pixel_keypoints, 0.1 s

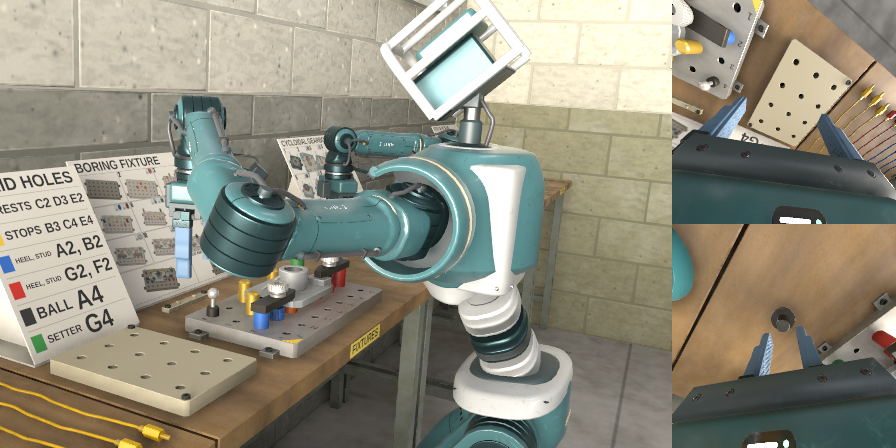R -2 12 1590, -6 98 20, 46 20 -86, 34. L -205 53 1005, -6 98 20, -15 19 -97, 100. Base. Camera 431, 6 -98 -20

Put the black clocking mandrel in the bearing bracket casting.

R501440503492513503503520505 L363433499347568500375539500 B500500500
